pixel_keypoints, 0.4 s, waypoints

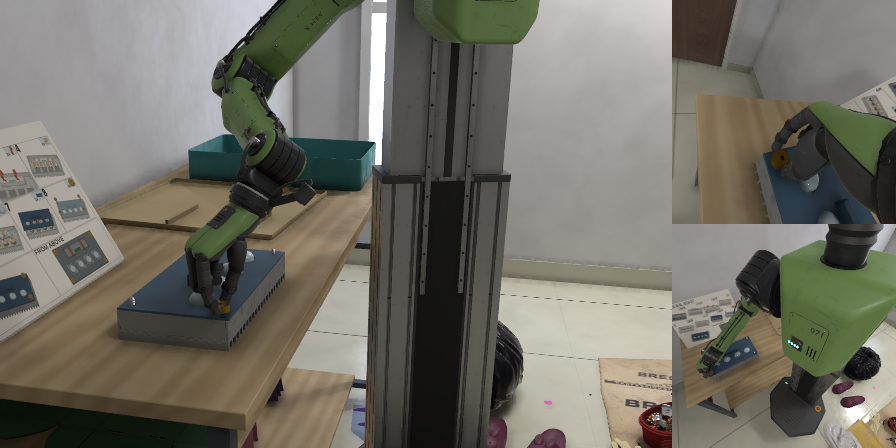R -165 112 1000, -1 96 28, -82 16 -56, 3, tips 1 34 124, 28 59 125, 6 45 69, -10 42 62. Base. Camera 461, 2 -96 -28

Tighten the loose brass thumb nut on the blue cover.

R382495501389614499378618501t508506500i496494498m500500499r500500499 B500500500
